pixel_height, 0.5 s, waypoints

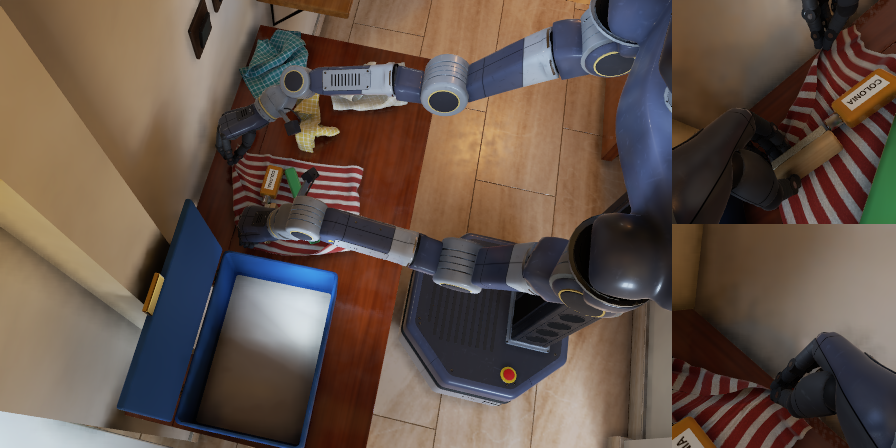R -211 1179 630, -26 90 -34, -93 -32 -15, 0, tips 16 40 125, 21 49 125, 7 46 125, -12 47 121, -28 49 109. L -133 1206 467, 2 100 4, 95 -1 -30, 21, tips 16 -27 124, 21 -64 126, 4 -63 125, -12 -56 122, -28 -59 109. Base. Camera 1233, 2 93 37, 100 -2 0

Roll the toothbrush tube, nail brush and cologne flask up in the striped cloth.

Rt503532484i498482491m498492495r500500500l500500500 L263230027500500500505t500504501i500497500m500497500r500497500l500497500 B500500500
